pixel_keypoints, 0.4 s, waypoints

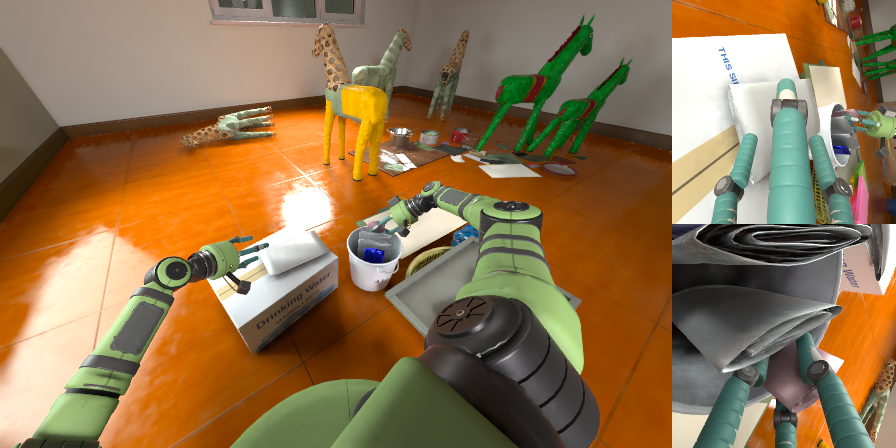R 138 28 795, -70 51 51, -69 -26 -68, 25. L -229 68 649, 44 -15 89, 21 -94 -27, 57. Head -43 39. Camera 702, 0 -77 -63

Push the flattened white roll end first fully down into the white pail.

R568481496543511496535506496 L384559520422521516419557516 E500504
